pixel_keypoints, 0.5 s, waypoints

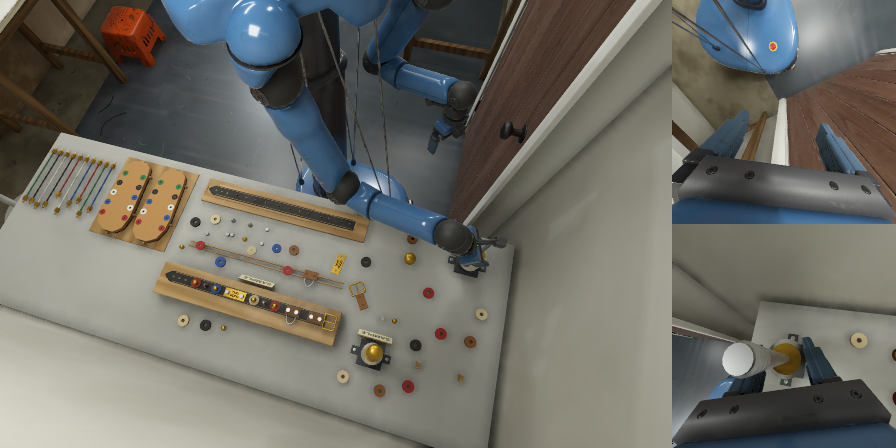R 406 83 1056, 61 25 75, 4 94 -35, 51. L 354 -273 1237, 4 35 94, 80 -57 18, 94. Base. Camera 1953, -4 -35 -94

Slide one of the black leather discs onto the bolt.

R613530486627528486631561488 B500500500
